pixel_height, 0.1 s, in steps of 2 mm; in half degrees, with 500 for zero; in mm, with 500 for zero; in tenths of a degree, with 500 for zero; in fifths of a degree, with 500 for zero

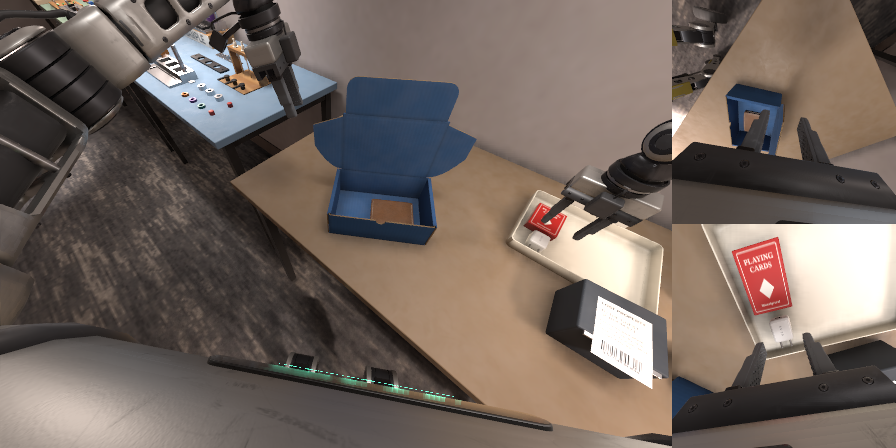R 492 397 276, 0 100 0, 70 0 -71, 52. L -90 243 479, 24 97 -4, 15 0 99, 40. Base. Head 9 55. Camera 1285, 0 82 58, 100 0 0

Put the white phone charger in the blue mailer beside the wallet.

R562225442500500500500 L293104521 B500500500 E500500
